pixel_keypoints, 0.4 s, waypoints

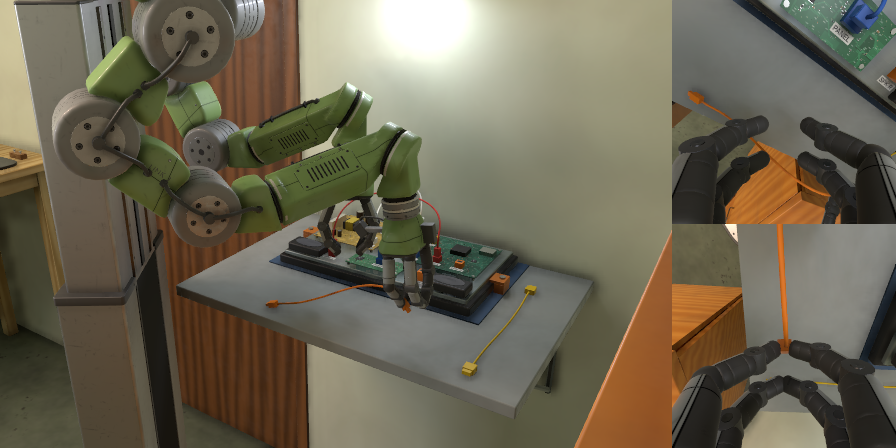R 129 126 1071, 15 94 29, 48 -33 81, 4, tips 19 -9 144, 18 11 145, -18 3 145, -18 -5 145. L 23 41 1195, 0 99 17, 100 0 -2, 27, tips 18 22 146, 18 -22 147, -18 -21 146, -18 21 146. Base. Camera 618, 0 -93 -38

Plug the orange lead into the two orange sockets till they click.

R607496517600596527602588524t499537471i500447449m500450444r500550447 L502450493507550481482541499i500500500m500500500r500500500 B500500500
